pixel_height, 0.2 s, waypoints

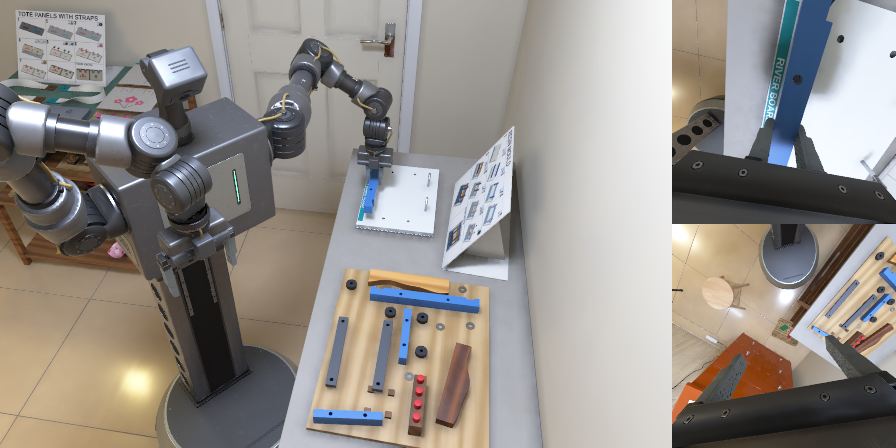R -253 787 731, 0 100 0, 77 0 63, 110. L 113 1204 1538, 0 100 0, 98 0 -18, 28. Base. Camera 1282, -1 67 74, 100 1 0

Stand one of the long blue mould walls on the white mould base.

R202272495 L373180071500500500488 B500500500
